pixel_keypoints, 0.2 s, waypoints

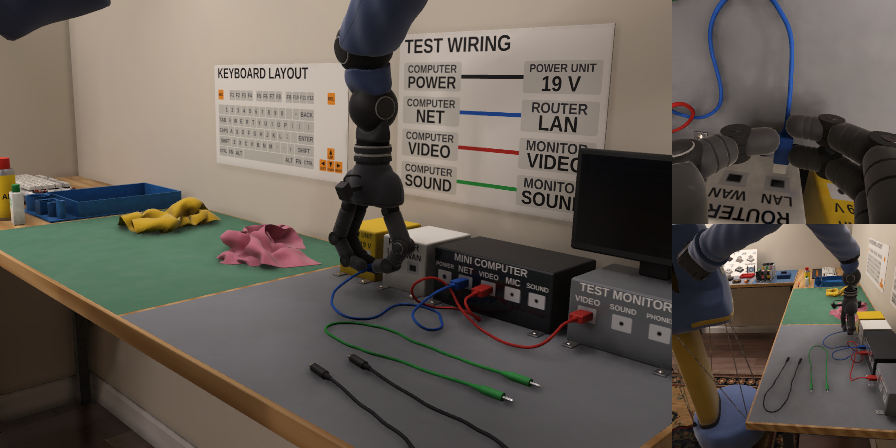R 58 76 1145, 0 98 20, -74 -14 66, 6, tips 0 -15 159, 15 11 159, -15 15 160. Base. Camera 345, 1 -98 -20

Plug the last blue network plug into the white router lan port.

R539460503542569506531565502t500520487i500486491m500482490 B500500500
